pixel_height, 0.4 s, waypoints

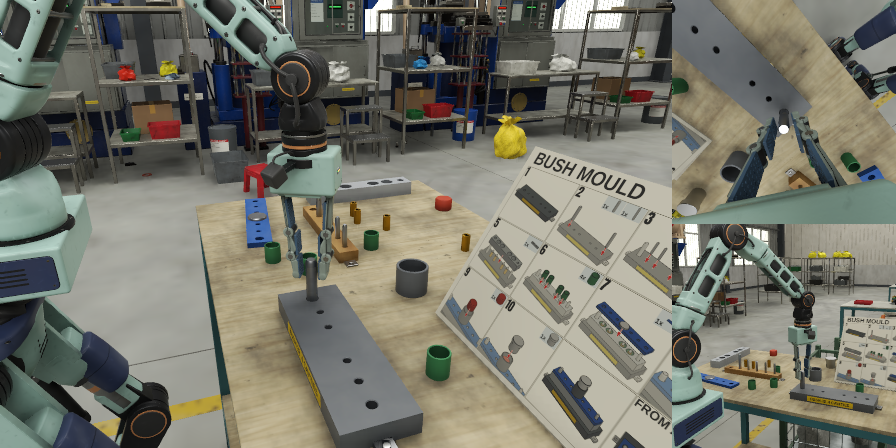R -43 338 663, 1 100 1, -98 1 20, 28. Base. Camera 431, 0 38 93, 100 1 0

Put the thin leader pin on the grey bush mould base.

R309246120 B500500500
